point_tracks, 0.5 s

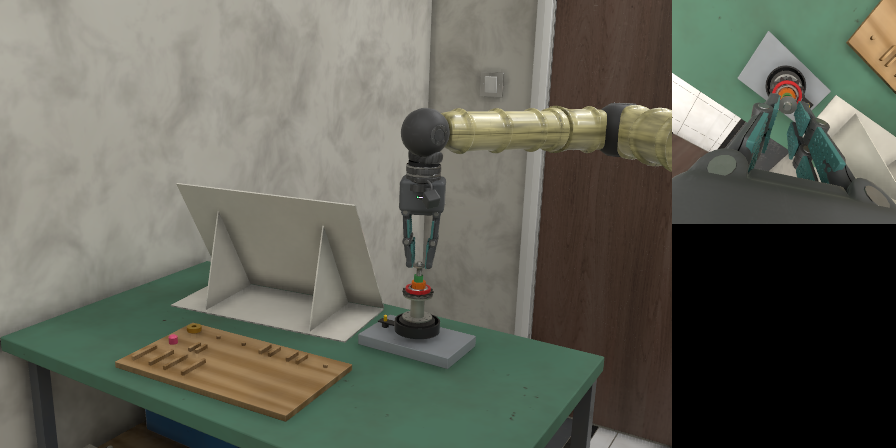R 158 58 1431, -1 96 26, -98 -6 18, 22. Base. Camera 614, 0 -96 -27
0: (421.7, 191.6, 1.400)
1: (430.4, 254.9, 1.428)
2: (408.0, 253.4, 1.435)
base: (0.000, 0.000, 0.000)

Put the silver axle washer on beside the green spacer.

0: (421.2, 200.5, 1.404)
1: (428.4, 263.3, 1.433)
2: (409.1, 262.0, 1.439)
